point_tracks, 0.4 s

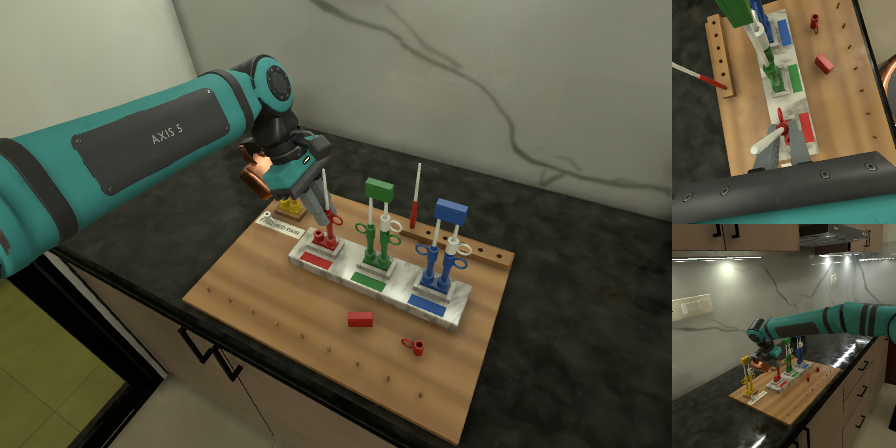R -18 -17 656, 43 75 50, -49 66 -57, 14. Camera 587, -6 -69 -72
0: (290.2, 153.5, 0.595)
1: (329.3, 206.6, 0.666)
2: (319.2, 219.6, 0.646)

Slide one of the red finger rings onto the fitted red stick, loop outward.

0: (290.1, 152.8, 0.595)
1: (330.7, 204.2, 0.668)
2: (317.6, 220.9, 0.642)
